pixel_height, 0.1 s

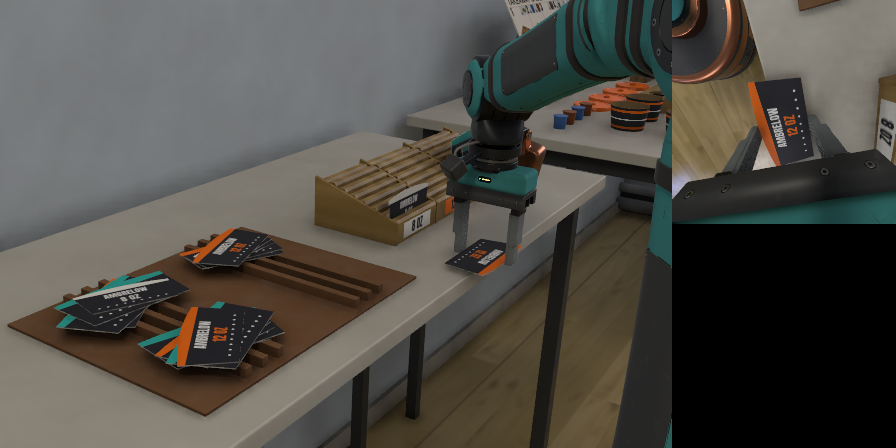R 217 419 1057, 0 100 0, -83 0 56, 65. Camera 430, 1 34 94, 100 -2 0

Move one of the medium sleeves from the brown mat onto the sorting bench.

R484250009500500500515
